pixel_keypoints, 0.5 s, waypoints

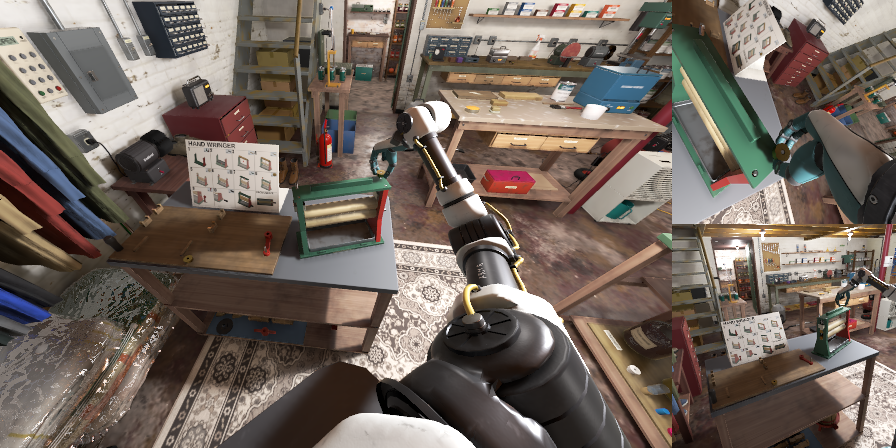R 148 -168 732, -1 70 71, -66 -54 52, 21, tips 14 29 124, 24 65 125, 6 65 125, -10 43 56, -22 42 51. Base. Head -35 43. Camera 674, 2 -70 -71

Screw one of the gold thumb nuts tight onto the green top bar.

R550369501543426504544420499t503516495i498489497m500491497r500500500l500500500 B500500500 E500500
